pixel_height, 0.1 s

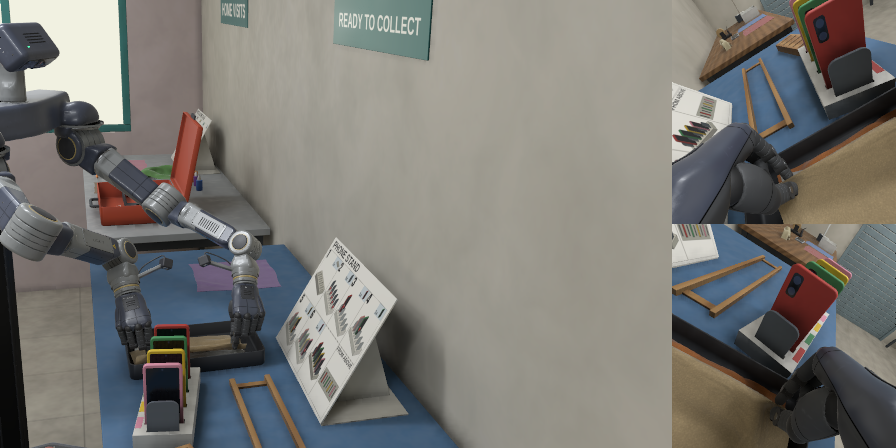R -399 772 1557, 18 98 0, 33 -6 -94, 0, tips 15 38 124, 16 55 125, 6 43 69, -10 41 60, -21 40 54. L -211 773 1625, -15 98 -10, -32 5 95, 0, tips 15 -39 125, 16 -56 126, 6 -44 69, -10 -42 59, -22 -40 54. Base. Camera 820, 1 28 96, 100 -4 0

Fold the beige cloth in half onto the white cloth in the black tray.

R148351048497500499511t500491500i499510500m500501502r500500502l501499505 L234342047497500499511t500510499i499491500m500500504r500501505l501500502
